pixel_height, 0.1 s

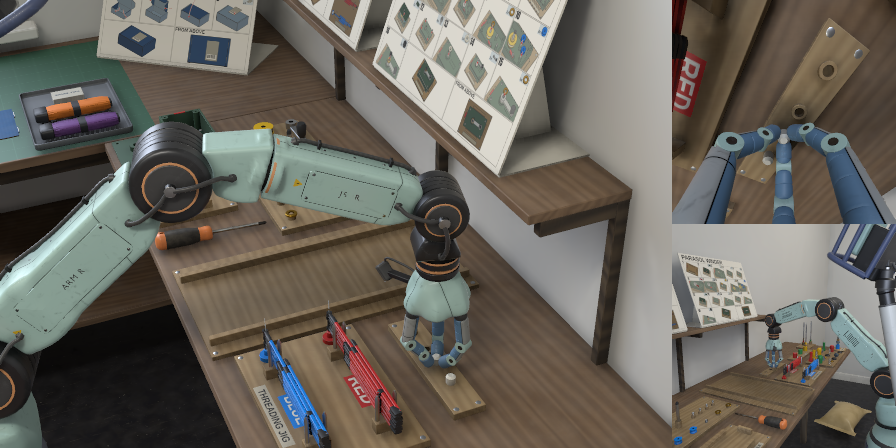R 112 929 1117, 1 100 -1, 93 -1 38, 9, tips 0 -13 147, 11 6 147, -11 6 146. Base. Camera 952, -2 53 85, 100 4 0

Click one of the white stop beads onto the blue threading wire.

R436341047500500500491t500509496i489494493m511494494 B500500500
